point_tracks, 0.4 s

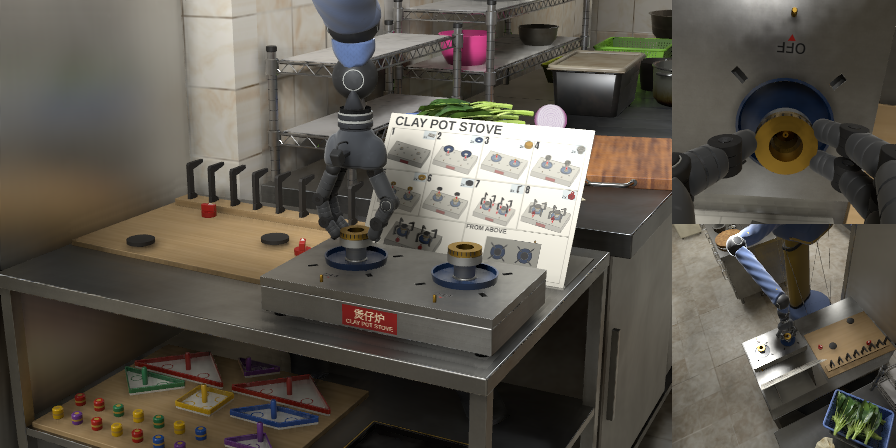R 36 6 1812, 2 96 29, -87 -13 47, 46, tips 0 -35 176, 15 34 178, -15 33 178. Base. Camera 1450, -2 -96 -29
0: (354.9, 159.4, 1.777)
1: (372.4, 228.8, 1.796)
2: (339.0, 224.0, 1.827)
3: (0.000, -0.035, 0.176)
4: (0.015, 0.034, 0.178)
5: (-0.015, 0.033, 0.178)
base: (0.000, 0.000, 0.000)

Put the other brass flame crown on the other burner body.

0: (354.4, 159.8, 1.777)
1: (373.2, 229.5, 1.795)
2: (337.4, 224.3, 1.828)
3: (0.000, -0.038, 0.177)
4: (0.015, 0.037, 0.178)
5: (-0.015, 0.036, 0.178)
